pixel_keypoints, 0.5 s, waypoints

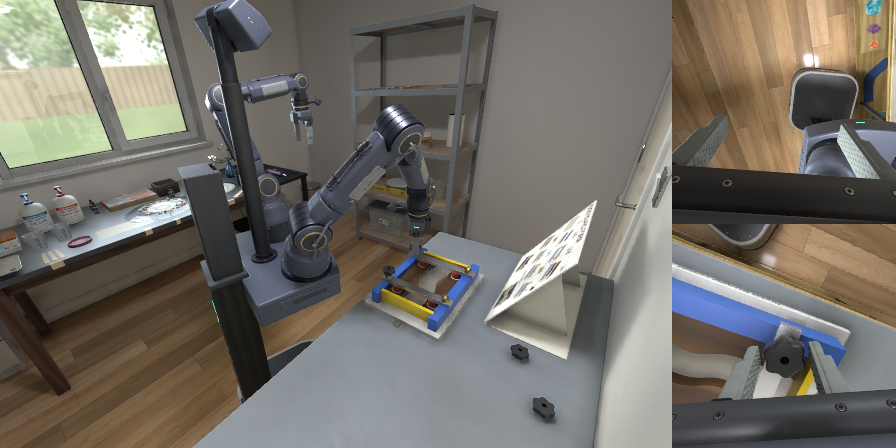R 279 81 1056, 6 90 44, 27 -44 86, 48. L -136 -361 1288, 6 90 44, 52 35 -78, 110. Base. Camera 653, -6 -89 -44

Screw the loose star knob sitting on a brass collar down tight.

R580487500580535516576530484 L464329500474376500461370500 B500500500
